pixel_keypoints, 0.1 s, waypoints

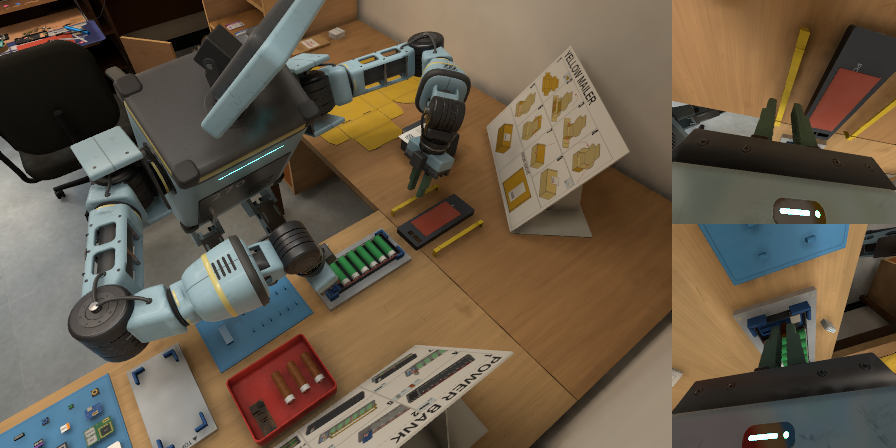R -23 114 892, 23 36 91, -58 -70 42, 9. L 204 -89 1043, -17 73 66, 57 62 -54, 22. Base. Camera 802, -4 -64 -77

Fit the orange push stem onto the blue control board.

R476535518492580505487570505 L594387500584454500573439500 B500500500
